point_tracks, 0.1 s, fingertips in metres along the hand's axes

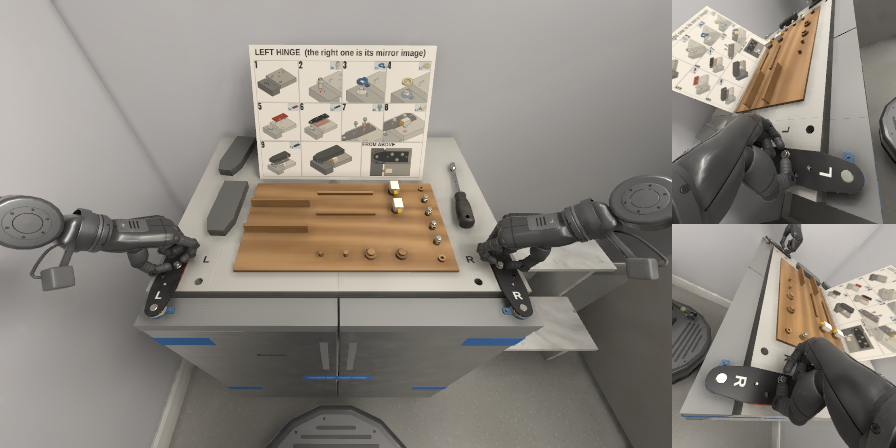R 318 80 532, -4 64 76, -94 -27 18, 7, tips 17 31 106, 18 63 108, 6 43 74, -10 40 66, -22 40 59. L -311 81 534, 3 64 77, -81 46 -35, 6, tips 17 -31 106, 18 -63 108, 6 -43 74, -10 -41 66, -21 -39 59. Base. Head 0 43. Camera 465, 0 -65 -76
0: (533.8, 224.6, 0.440)
1: (504.3, 265.8, 0.530)
2: (490.1, 261.7, 0.534)
3 thumb: (0.017, 0.031, 0.106)
4 index: (0.018, 0.063, 0.108)
5 middle: (0.006, 0.043, 0.074)
6 ring: (-0.010, 0.040, 0.066)
7 little: (-0.022, 0.040, 0.059)
10: (141.5, 225.8, 0.441)
11: (170.2, 267.5, 0.529)
12: (183.9, 260.6, 0.538)
13 thumb: (0.017, -0.031, 0.106)
14 index: (0.018, -0.063, 0.108)
15 middle: (0.006, -0.043, 0.074)
16 ring: (-0.010, -0.041, 0.066)
17 little: (-0.021, -0.039, 0.059)
base: (0.000, 0.000, 0.000)
head: (0.001, 0.751)

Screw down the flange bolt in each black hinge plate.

0: (532.3, 224.6, 0.441)
1: (502.8, 264.5, 0.532)
2: (489.3, 264.2, 0.531)
4 index: (0.018, 0.062, 0.108)
5 middle: (0.006, 0.044, 0.074)
6 ring: (-0.010, 0.040, 0.065)
7 little: (-0.021, 0.040, 0.059)
10: (141.2, 226.3, 0.440)
11: (170.6, 269.1, 0.526)
12: (182.6, 259.3, 0.540)
14 index: (0.018, -0.062, 0.108)
